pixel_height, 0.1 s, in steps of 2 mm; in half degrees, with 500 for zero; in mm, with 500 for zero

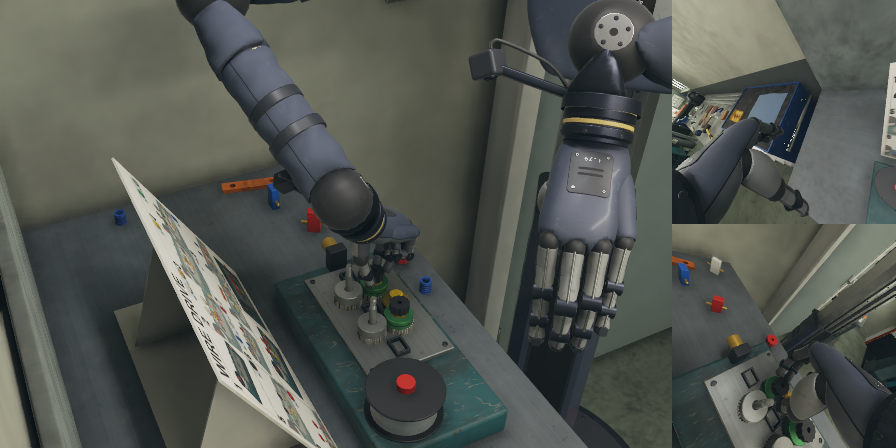R 58 766 863, 0 100 0, 58 0 82, 26, tips 9 26 124, 24 67 125, 6 66 124, -10 41 58, -22 41 53. L 194 500 540, 0 100 0, 26 0 97, 96, tips 15 12 123, 21 -106 124, 4 -106 125, -13 -107 122, -28 -104 102. Camera 1739, 0 62 78, 100 0 0

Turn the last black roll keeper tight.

R374269487500449500501t501501500i500500500m500500500l500500500 L549288619
